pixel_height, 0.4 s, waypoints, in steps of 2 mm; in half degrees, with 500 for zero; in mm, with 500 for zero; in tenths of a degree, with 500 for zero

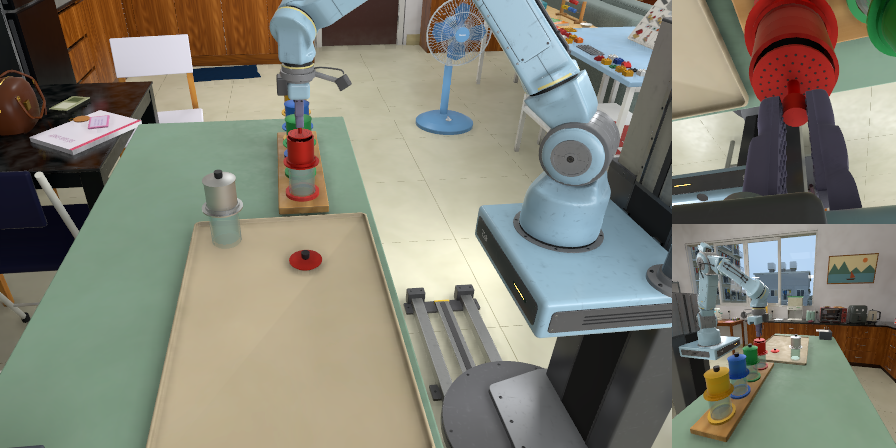R -76 413 1047, -1 100 1, -9 -1 100, 12. Base. Camera 1428, 0 54 84, 100 0 0

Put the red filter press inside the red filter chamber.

R299132493500500500488 B500500500
